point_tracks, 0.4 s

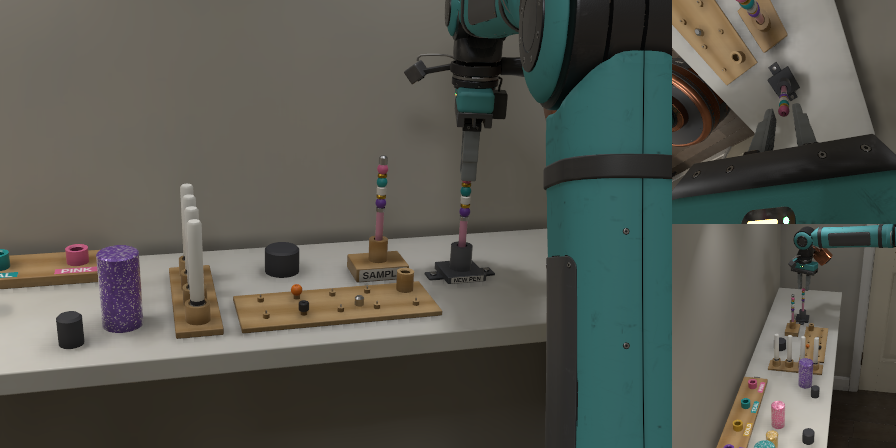R 190 -79 1184, -2 94 34, 11 -34 93, 25. Camera 1256, 2 -94 -34
0: (473.7, 84.5, 1.143)
1: (468.1, 172.4, 1.164)
2: (466.7, 163.8, 1.205)

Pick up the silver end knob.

0: (452.1, 75.3, 1.111)
1: (446.7, 165.9, 1.132)
2: (446.1, 157.2, 1.173)
